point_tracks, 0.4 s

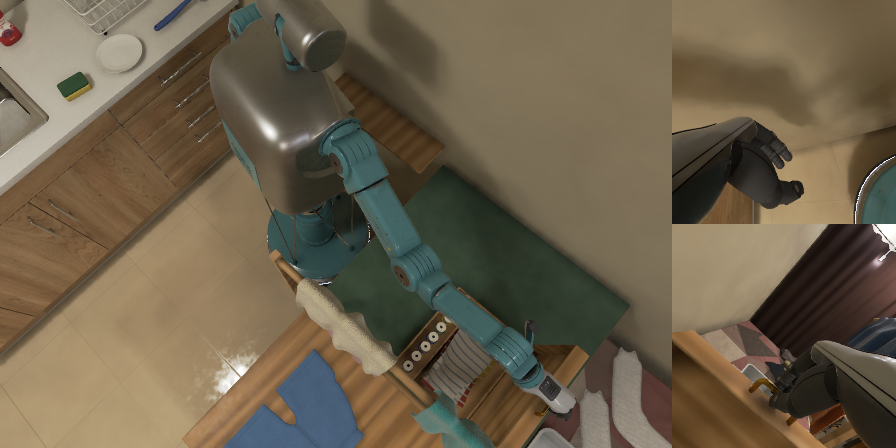R 473 391 1032, 26 52 81, 68 50 -54, 0, tips 16 39 125, 22 53 126, 4 54 125. L -127 -375 1980, -5 63 77, -28 73 -62, 30, tips 15 -24 124, 21 -69 125, 4 -69 125. Base. Camera 2226, -6 -35 -94
0: (557.3, 388.4, 0.934)
1: (546.5, 397.9, 1.037)
2: (555.0, 404.3, 1.026)
3: (0.016, 0.039, 0.125)
4: (0.022, 0.053, 0.126)
5: (0.004, 0.054, 0.125)
10: (304.8, 110.7, 1.887)
11: (302.9, 137.6, 1.964)
12: (306.7, 130.3, 1.995)
13: (0.015, -0.024, 0.124)
14: (0.021, -0.069, 0.125)
15: (0.004, -0.069, 0.125)
base: (0.000, 0.000, 0.000)

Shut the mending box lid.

0: (539.5, 372.5, 0.942)
1: (533.1, 385.5, 1.041)
2: (541.4, 391.7, 1.030)
3: (0.016, 0.049, 0.121)
4: (0.020, 0.046, 0.123)
5: (0.004, 0.052, 0.124)
10: (304.8, 110.6, 1.887)
11: (302.8, 137.6, 1.964)
12: (306.7, 130.3, 1.995)
